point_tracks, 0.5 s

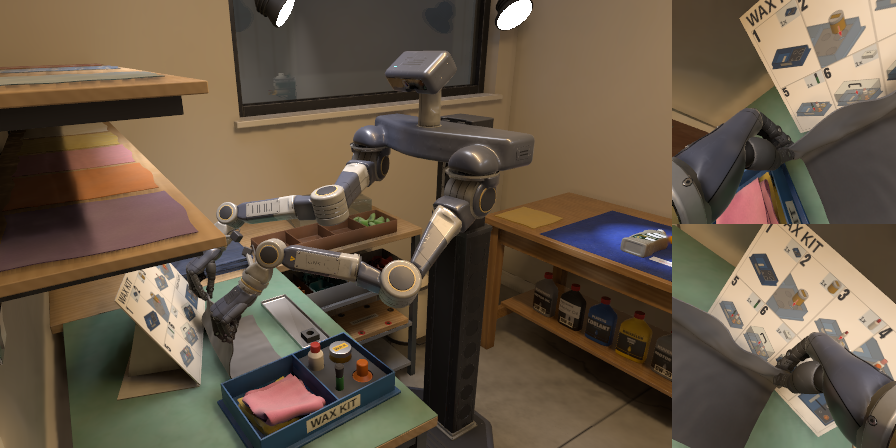R -370 201 1343, 10 97 24, -84 21 -50, 0, tips 16 39 126, 24 52 126, 9 52 128, -10 43 56, -22 41 51. L -259 271 1144, -2 91 42, 88 -18 44, 0, tips 16 -41 125, 24 -53 126, 7 -47 126, -10 -43 56, -22 -41 51. Base. Camera 1576, -3 -94 -35
0: (198.1, 253.6, 1.314)
1: (208.5, 292.7, 1.348)
2: (201.6, 294.7, 1.338)
3: (0.016, 0.039, 0.126)
4: (0.024, 0.052, 0.126)
5: (0.009, 0.052, 0.128)
6: (-0.010, 0.043, 0.056)
7: (-0.022, 0.041, 0.051)
10: (224.0, 292.9, 1.094)
11: (232.0, 333.5, 1.149)
12: (223.9, 335.9, 1.140)
13: (0.016, -0.041, 0.125)
14: (0.024, -0.053, 0.126)
15: (0.007, -0.047, 0.126)
16: (-0.010, -0.043, 0.056)
17: (-0.022, -0.041, 0.051)
base: (0.000, 0.000, 0.000)

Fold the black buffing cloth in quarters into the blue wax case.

0: (209.2, 259.5, 1.337)
1: (217.3, 298.6, 1.368)
2: (210.5, 300.3, 1.357)
3: (0.017, 0.059, 0.119)
4: (0.022, 0.043, 0.122)
5: (0.005, 0.039, 0.121)
6: (-0.010, 0.043, 0.055)
7: (-0.021, 0.041, 0.051)
10: (237.8, 298.6, 1.116)
11: (242.4, 339.2, 1.168)
12: (234.5, 341.2, 1.159)
13: (0.017, -0.059, 0.119)
14: (0.021, -0.043, 0.123)
15: (0.005, -0.039, 0.121)
